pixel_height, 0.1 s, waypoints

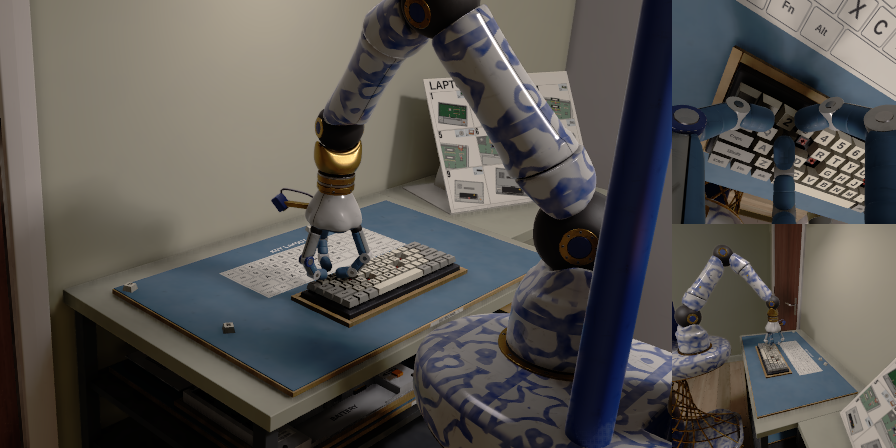R 24 587 1300, -1 100 0, 69 0 73, 19, tips 0 -17 133, 15 9 132, -15 9 132. Base. Camera 635, 2 36 93, 100 -6 0

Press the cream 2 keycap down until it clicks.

R330274047500500500485t500508500i493496500m507496500 B500501500
